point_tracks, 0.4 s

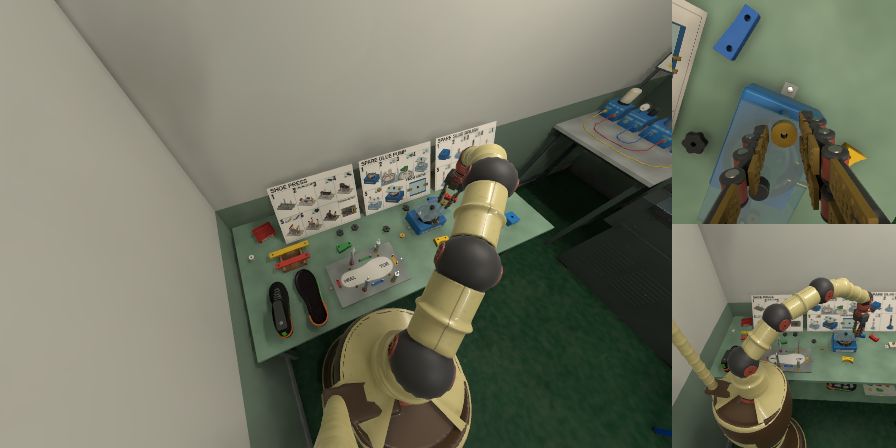R 538 -112 1110, 2 54 84, 74 55 -38, 30. Base. Camera 1014, 0 -55 -84
0: (453.7, 183.7, 1.010)
1: (438.8, 197.8, 1.120)
2: (448.2, 203.1, 1.101)
base: (0.000, 0.000, 0.000)

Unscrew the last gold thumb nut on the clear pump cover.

0: (453.7, 183.5, 1.009)
1: (439.2, 197.0, 1.122)
2: (447.9, 203.6, 1.098)
